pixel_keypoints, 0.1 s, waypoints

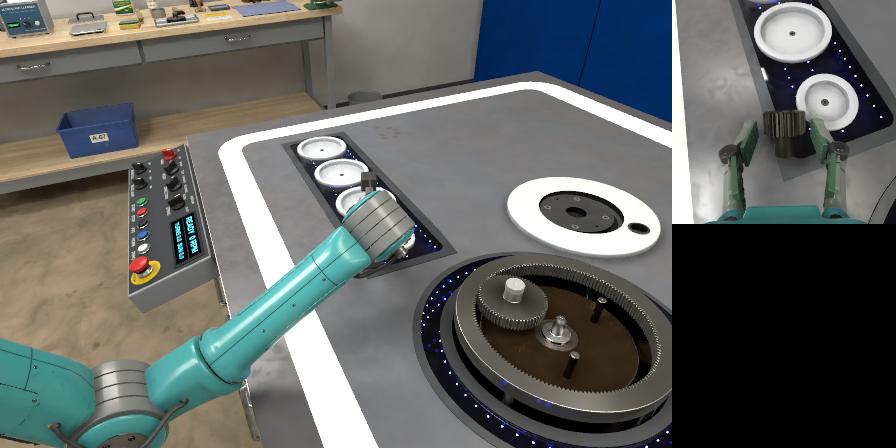R 53 43 821, -1 18 98, 100 -7 2, 62. Camera 538, -5 -81 -58

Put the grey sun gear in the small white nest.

R535521499518537500541534499
